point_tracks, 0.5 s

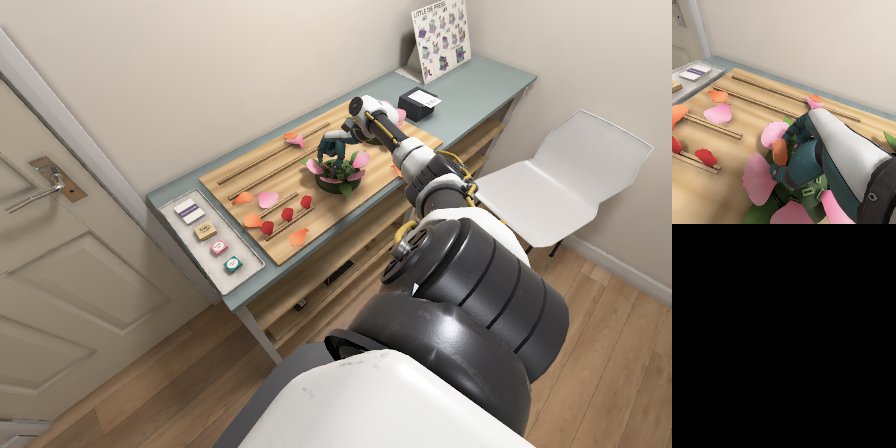R -28 -185 876, -33 76 57, -68 -60 42, 25, tips 15 19 124, 15 74 125, 6 44 70, -10 40 63, -22 39 57. Base. Head -53 53. Camera 691, 0 -60 -80
0: (338.9, 126.3, 0.808)
1: (330.9, 167.0, 0.867)
2: (321.1, 159.4, 0.886)
3: (0.015, 0.019, 0.124)
4: (0.015, 0.074, 0.125)
5: (0.006, 0.044, 0.070)
6: (-0.010, 0.040, 0.063)
7: (-0.022, 0.039, 0.057)
base: (0.000, 0.000, 0.000)
head: (-0.926, 0.919)

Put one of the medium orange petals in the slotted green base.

0: (339.1, 129.1, 0.817)
1: (330.8, 168.8, 0.876)
2: (321.9, 161.9, 0.894)
3: (0.015, 0.021, 0.124)
4: (0.015, 0.073, 0.125)
7: (-0.021, 0.039, 0.057)
